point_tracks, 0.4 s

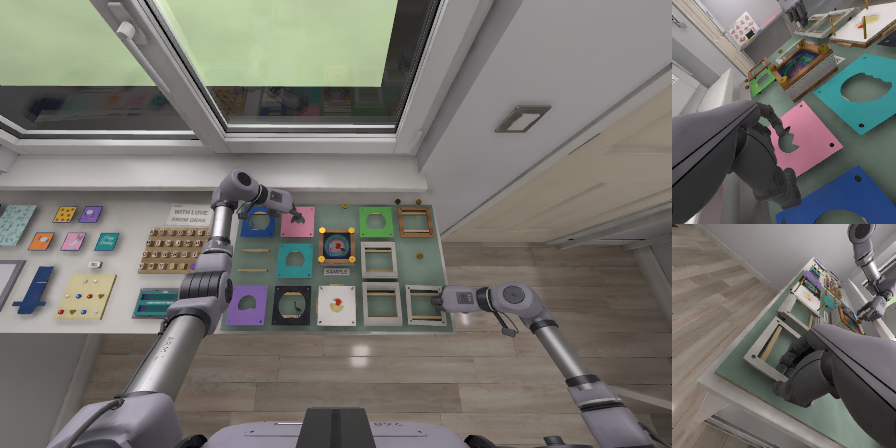R 353 269 738, 0 36 93, -100 -2 1, 9, tips 15 36 124, 22 60 125, 5 60 125, -12 43 56, -28 40 51. L -184 -27 834, 1 37 93, -100 -2 2, 29, tips 15 -16 108, 24 -77 109, 5 -44 74, -11 -40 66, -27 -38 60. Base. Head 0 69. Camera 814, 0 -36 -93
0: (461.3, 303.9, 0.626)
1: (446.6, 304.9, 0.738)
2: (437.7, 304.6, 0.738)
3: (0.015, 0.036, 0.124)
4: (0.022, 0.060, 0.125)
5: (0.005, 0.060, 0.125)
6: (-0.012, 0.043, 0.056)
7: (-0.028, 0.040, 0.051)
10: (277.8, 200.8, 0.722)
11: (279.1, 215.6, 0.834)
12: (292.3, 215.9, 0.834)
13: (0.015, -0.016, 0.108)
14: (0.024, -0.077, 0.109)
15: (0.005, -0.044, 0.074)
16: (-0.011, -0.040, 0.066)
17: (-0.027, -0.038, 0.060)
base: (0.000, 0.000, 0.000)
head: (0.002, 1.198)

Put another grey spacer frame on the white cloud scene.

0: (461.4, 303.9, 0.626)
1: (445.3, 304.9, 0.738)
2: (439.2, 304.7, 0.738)
3: (0.017, 0.050, 0.119)
4: (0.021, 0.053, 0.122)
5: (0.005, 0.055, 0.122)
7: (-0.027, 0.040, 0.051)
10: (277.8, 199.9, 0.734)
11: (278.9, 214.3, 0.846)
12: (291.9, 214.7, 0.845)
14: (0.024, -0.078, 0.109)
15: (0.005, -0.044, 0.073)
17: (-0.027, -0.038, 0.059)
head: (-0.001, 1.198)
